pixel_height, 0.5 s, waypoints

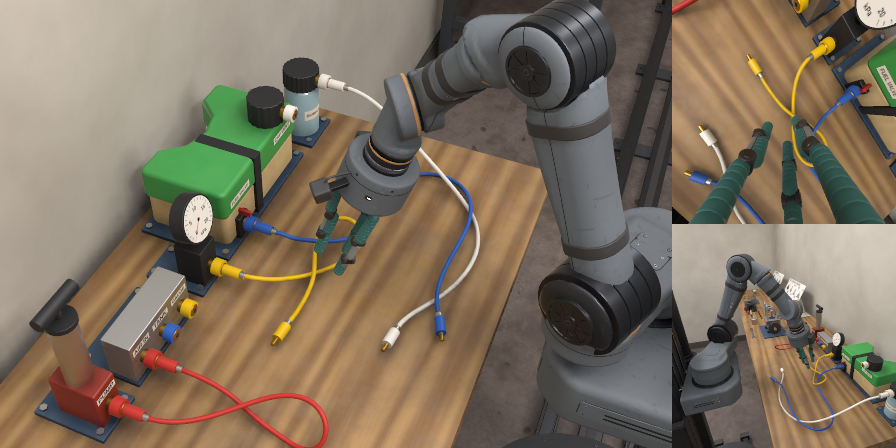R 12 912 845, -31 95 4, -91 -31 28, 36. Base. Camera 989, 1 71 70, 100 -1 0

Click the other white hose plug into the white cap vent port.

R388285073519437497500 B500500500
